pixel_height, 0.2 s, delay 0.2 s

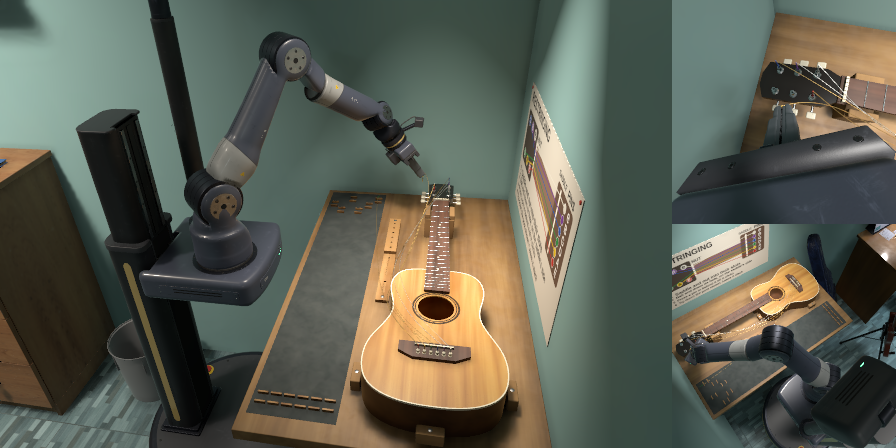R 216 690 1344, 57 82 6, 27 -12 -95, 1. Base. Camera 816, -2 54 84, 100 4 0

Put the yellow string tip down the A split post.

R430175119497497496499 B500500500
